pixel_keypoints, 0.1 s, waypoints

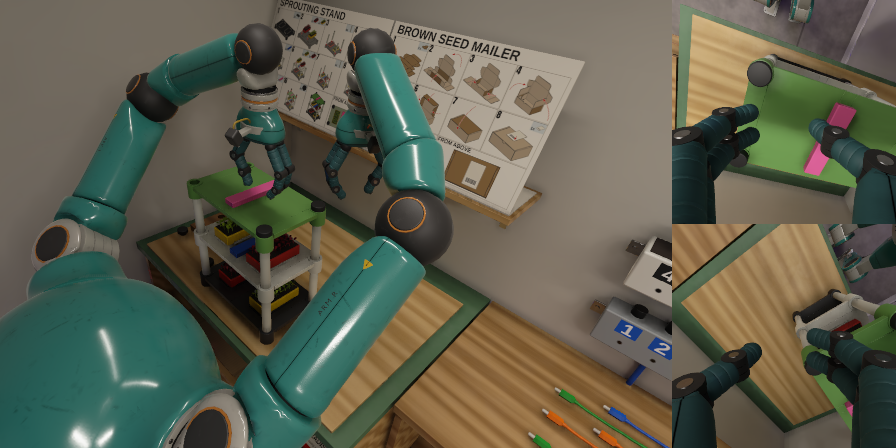R 34 -68 755, -9 82 56, -96 9 -28, 39, tips 0 -29 145, 12 28 147, -12 28 146. L -139 -75 753, -9 81 58, -87 -35 35, 44, tips 0 31 145, 12 -30 147, -12 -30 147. Base. Camera 768, 8 -82 -57

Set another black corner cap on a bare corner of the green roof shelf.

R524352499531441501501445501t500500500i500500500m500500500 L424346501412430500437445502t500500500i500500500m500500500 B500487533
